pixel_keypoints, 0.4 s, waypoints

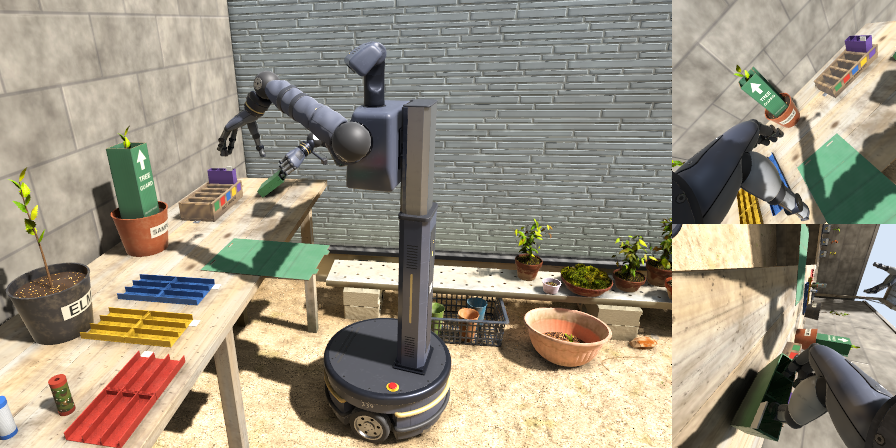R -242 -216 2094, -77 57 30, -7 39 -92, 23, tips 14 18 125, 15 69 126, 6 44 70, -10 41 62, -21 39 57. L -269 -212 1403, 3 92 39, 93 12 -36, 96, tips 15 12 123, 21 -106 124, 4 -106 125, -13 -107 122, -28 -104 102. Base. Camera 688, -4 -92 -39

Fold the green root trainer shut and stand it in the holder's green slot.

R462397498443422495442424502t500504500i500496499m500500501r500500501l500500501 L404331500426394500392390500 B500500500
